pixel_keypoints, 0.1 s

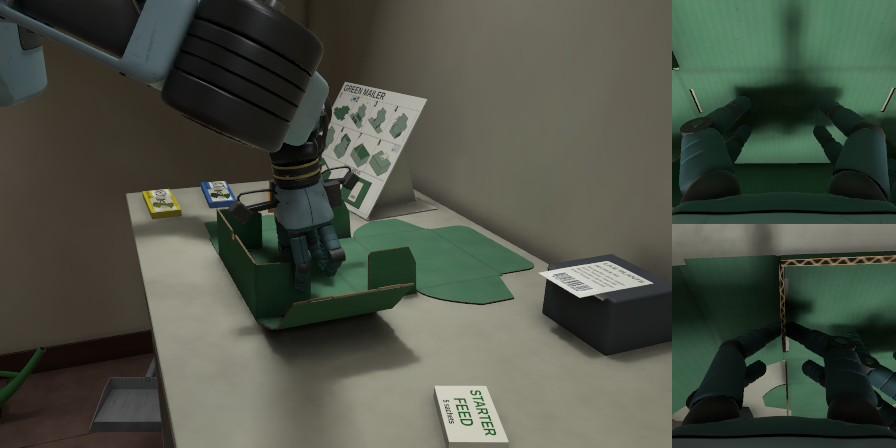R -32 70 817, 11 92 37, -35 -31 88, 0, tips 19 -6 130, 19 7 128, -19 26 111, -19 -26 111. L -52 47 953, -1 94 33, 35 31 -88, 69, tips 18 43 131, 19 -42 131, -19 -47 131, -19 43 132. Base. Camera 391, 1 -94 -33

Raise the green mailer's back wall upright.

R463455501477584502473575502t499515492i500482490m500500500r500500501 L467377502476502505460478500t500500500i500500500m500503500r500500500 B500500500
